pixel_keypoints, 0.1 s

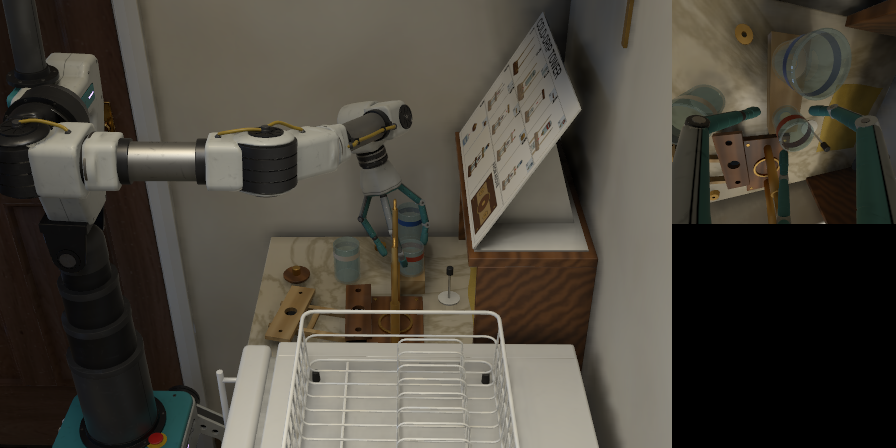R 139 56 1823, 31 87 37, 80 -3 -59, 85, tips 0 -47 200, 43 25 200, -43 25 200. Base. Camera 1134, -4 -83 -55

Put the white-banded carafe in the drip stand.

R544444494542521494581520495t500499500i499500500m500500500 B500500500
